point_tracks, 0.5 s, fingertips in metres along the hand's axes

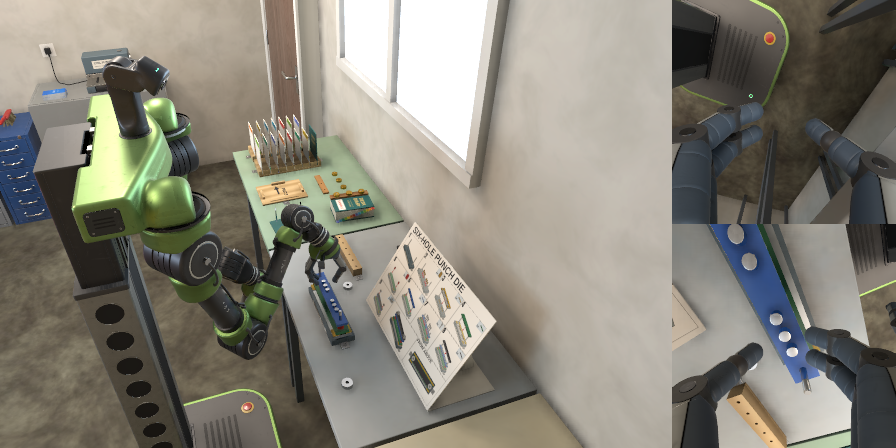R -31 163 1532, 2 81 59, -100 1 1, 38, tips 0 -28 145, 12 27 147, -12 27 147. L -239 275 1603, 2 82 57, 81 -35 47, 38, tips 0 28 146, 12 -27 147, -12 -27 147. Base. Camera 1935, -2 -82 -57
0: (323.4, 245.9, 1.462)
1: (334.3, 277.2, 1.532)
2: (315.1, 277.4, 1.533)
3 thumb: (0.000, -0.028, 0.145)
4 index: (0.012, 0.027, 0.147)
5 middle: (-0.012, 0.027, 0.147)
10: (254.5, 281.7, 1.535)
11: (266.9, 306.7, 1.617)
12: (250.6, 314.6, 1.590)
13 thumb: (0.000, 0.028, 0.146)
14 index: (0.012, -0.027, 0.147)
15 middle: (-0.012, -0.027, 0.147)
base: (0.000, 0.000, 0.000)

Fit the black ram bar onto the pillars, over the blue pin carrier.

0: (325.5, 243.7, 1.447)
1: (336.4, 275.5, 1.516)
2: (317.0, 275.6, 1.517)
3 thumb: (0.000, -0.027, 0.145)
4 index: (0.012, 0.027, 0.146)
10: (254.4, 276.8, 1.531)
11: (267.6, 301.8, 1.614)
12: (249.7, 310.3, 1.584)
13 thumb: (0.000, 0.031, 0.146)
14 index: (0.012, -0.030, 0.147)
15 middle: (-0.012, -0.030, 0.147)
